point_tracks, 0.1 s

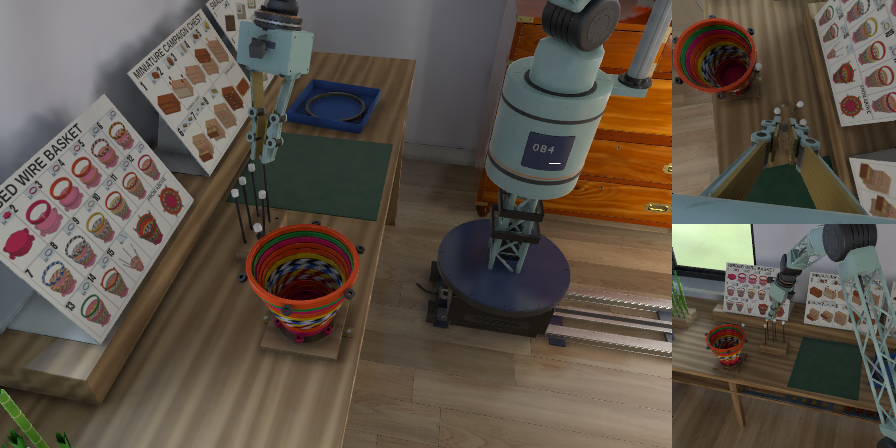R -149 -152 1069, -16 90 40, -87 -32 36, 13. Base. Camera 859, 0 -75 -66
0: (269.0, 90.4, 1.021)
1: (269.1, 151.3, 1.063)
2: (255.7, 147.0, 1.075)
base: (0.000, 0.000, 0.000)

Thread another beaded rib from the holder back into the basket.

0: (268.5, 84.8, 1.013)
1: (265.9, 145.4, 1.057)
2: (257.8, 142.9, 1.065)
